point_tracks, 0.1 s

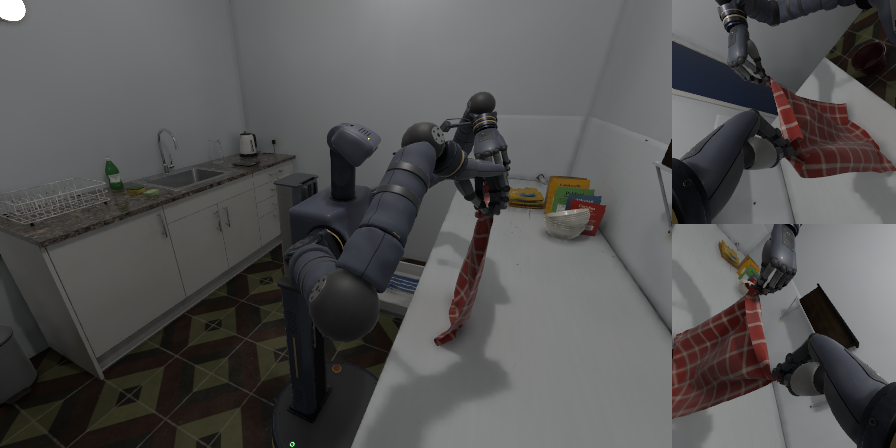R 311 -30 635, 43 85 30, 79 -51 33, 0, tips 12 47 123, 25 49 125, 5 50 127, -12 47 121, -28 48 110. L 418 -118 828, 32 92 25, 41 -37 83, 0, tips 12 -50 123, 21 -46 124, 6 -55 129, -13 -47 122, -28 -49 110. Base. Camera 1525, -1 -91 -41
0: (466.2, 156.2, 0.599)
1: (480.5, 211.2, 0.632)
2: (486.5, 206.4, 0.638)
3: (0.012, 0.047, 0.123)
4: (0.025, 0.049, 0.125)
5: (0.005, 0.050, 0.127)
6: (-0.012, 0.047, 0.121)
7: (-0.028, 0.048, 0.110)
10: (478.9, 136.8, 0.798)
11: (487.7, 179.1, 0.836)
12: (487.8, 180.9, 0.820)
13: (0.012, -0.050, 0.123)
14: (0.021, -0.046, 0.124)
15: (0.006, -0.055, 0.129)
16: (-0.013, -0.047, 0.122)
17: (-0.028, -0.049, 0.110)
base: (0.000, 0.000, 0.000)

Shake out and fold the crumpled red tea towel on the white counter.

0: (474.7, 160.1, 0.595)
1: (488.7, 215.2, 0.627)
2: (494.7, 210.4, 0.634)
3: (0.018, 0.067, 0.114)
4: (0.019, 0.036, 0.119)
5: (0.004, 0.041, 0.122)
10: (485.4, 139.6, 0.794)
11: (493.9, 182.0, 0.832)
12: (494.1, 183.9, 0.815)
13: (0.018, -0.070, 0.113)
14: (0.020, -0.034, 0.119)
15: (0.005, -0.040, 0.121)
17: (-0.028, -0.049, 0.109)
base: (0.000, 0.000, 0.001)
